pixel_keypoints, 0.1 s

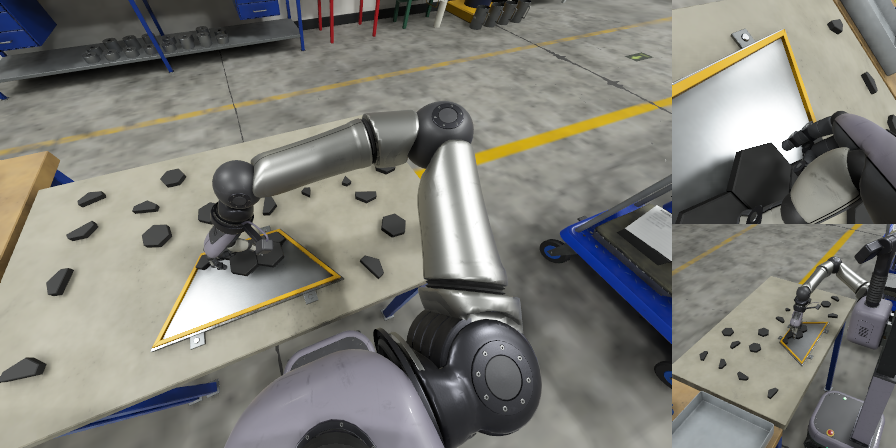R -201 74 470, 15 48 87, -92 39 -6, 45, tips 12 0 105, 12 78 106, 5 37 62, -8 34 55. Base. Head -21 58. Camera 471, 0 -53 -85

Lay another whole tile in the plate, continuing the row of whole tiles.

R357492483412526487380545484t500500500i500500500m500500500r500500499 B500500500 E500500
